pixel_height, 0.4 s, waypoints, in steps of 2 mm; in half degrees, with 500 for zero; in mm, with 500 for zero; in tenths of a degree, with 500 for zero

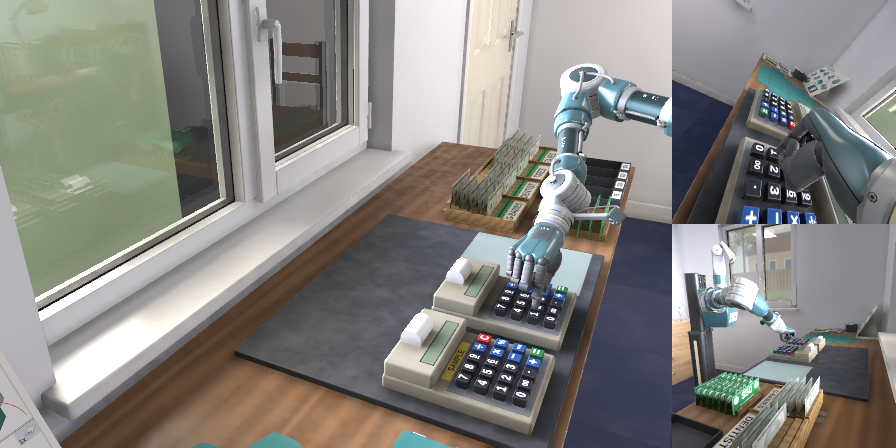R 348 579 925, -15 94 -30, -62 -33 -71, 0, tips 21 44 81, 17 48 125, 6 44 74, -10 41 66, -23 39 59. Base. Camera 1413, -1 42 91, 100 1 0

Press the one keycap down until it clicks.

R533313404t500500500i500501500m500500500r500499501l500499501 B500500500
